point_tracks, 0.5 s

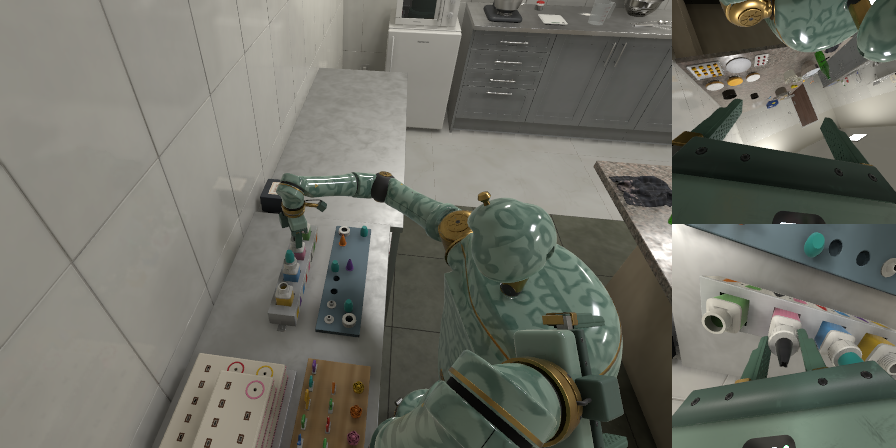R -125 49 1250, -1 72 69, 35 65 -68, 38. L 282 166 419, 81 11 58, -4 -97 24, 110. Base. Camera 1846, 0 -72 -69
0: (293.2, 210.4, 1.167)
1: (293.2, 232.4, 1.270)
2: (298.4, 244.7, 1.231)
10: (543.6, 394.8, 0.349)
11: (588.2, 316.2, 0.434)
12: (611.8, 446.0, 0.404)
base: (0.000, 0.000, 0.000)

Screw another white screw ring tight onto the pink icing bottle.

0: (292.9, 212.1, 1.170)
1: (290.6, 233.2, 1.275)
2: (300.9, 246.9, 1.232)
10: (541.8, 394.4, 0.350)
11: (586.7, 315.9, 0.435)
12: (610.3, 445.6, 0.404)
